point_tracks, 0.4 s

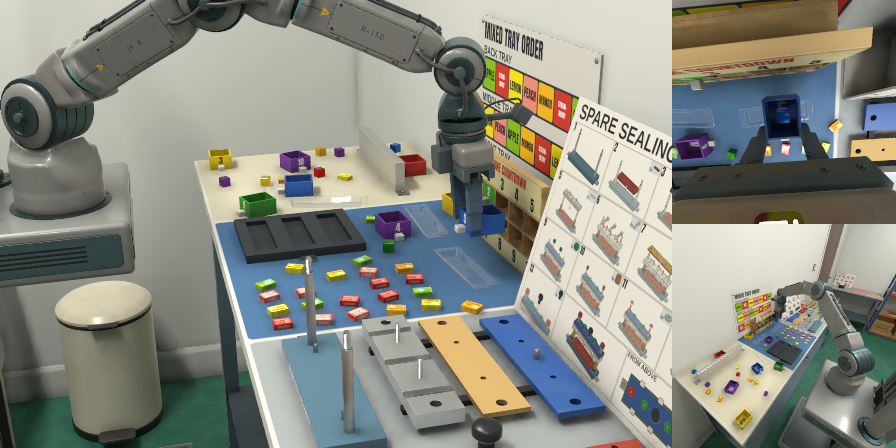R 193 -11 1308, 10 92 37, 24 34 -91, 45. Base. Camera 558, -3 -93 -36
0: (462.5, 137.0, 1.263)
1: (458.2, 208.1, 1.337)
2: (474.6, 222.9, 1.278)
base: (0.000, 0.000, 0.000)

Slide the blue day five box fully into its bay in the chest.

0: (471.9, 139.3, 1.265)
1: (468.1, 211.3, 1.335)
2: (483.0, 224.0, 1.284)
